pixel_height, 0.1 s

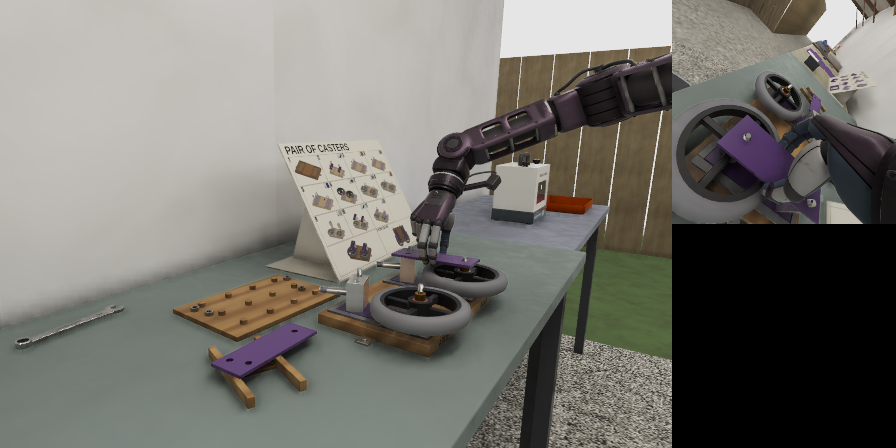R 183 228 810, 0 100 2, -58 1 -81, 45, tips 12 8 105, 19 66 105, 5 66 105, -9 36 47, -18 35 43. Base. Camera 307, 0 21 98, 100 -1 0

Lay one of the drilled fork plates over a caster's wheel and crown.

R436255078500500500485t502524496i500489498m500487496r500500500l500500500 B500500500
